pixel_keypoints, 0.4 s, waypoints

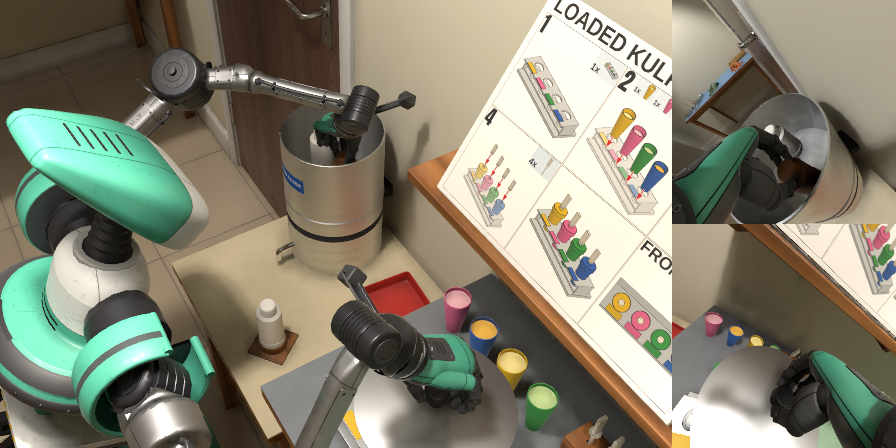R 131 216 981, 2 68 73, 95 -25 20, 25, tips 14 26 124, 20 66 125, 4 67 125, -12 61 122, -28 63 109. L 17 -136 1491, 2 69 73, 40 66 -63, 22, tips 14 -29 123, 24 -66 125, 6 -66 124, -10 -42 56, -22 -42 51. Base. Camera 1887, -2 -69 -73

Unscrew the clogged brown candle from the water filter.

R606663500589748501609738498t502525492i500488496m500489495l500500500 L506326502510404506503391499t505472489i499512496m500514494r500500500l501501500 B501500500
